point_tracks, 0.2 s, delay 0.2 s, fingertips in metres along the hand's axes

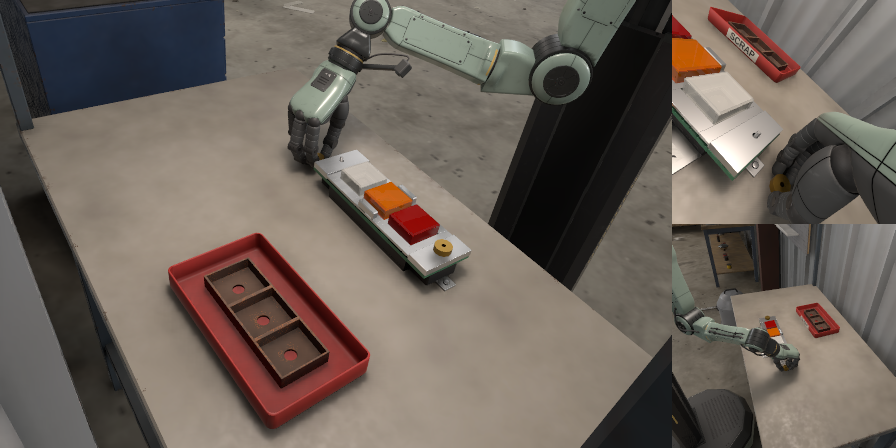R -33 -130 1028, -10 75 66, -67 43 -60, 19, tips 20 37 148, 31 75 150, 8 76 150, -13 49 75. Base. Camera 597, 10 -75 -65
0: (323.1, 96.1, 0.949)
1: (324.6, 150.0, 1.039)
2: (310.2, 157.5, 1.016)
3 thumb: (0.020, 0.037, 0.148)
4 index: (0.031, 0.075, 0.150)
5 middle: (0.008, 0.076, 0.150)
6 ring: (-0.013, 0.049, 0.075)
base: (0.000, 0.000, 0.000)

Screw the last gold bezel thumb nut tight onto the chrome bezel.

0: (325.9, 73.8, 0.921)
1: (324.5, 132.5, 1.007)
2: (315.3, 137.0, 0.992)
3 thumb: (0.021, 0.045, 0.146)
4 index: (0.030, 0.070, 0.149)
5 middle: (0.008, 0.072, 0.148)
6 ring: (-0.013, 0.050, 0.070)
